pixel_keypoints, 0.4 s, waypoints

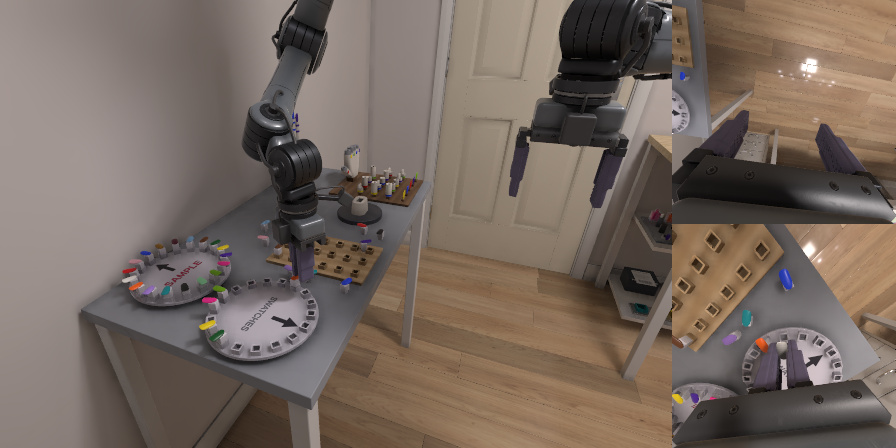R -62 88 691, 2 88 47, 56 38 -74, 13. L 312 -47 527, 2 88 47, 92 17 -36, 94. Base. Camera 477, -2 -88 -47

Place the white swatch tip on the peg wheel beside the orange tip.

R463501518465580510470588524 L740320501 B500500500
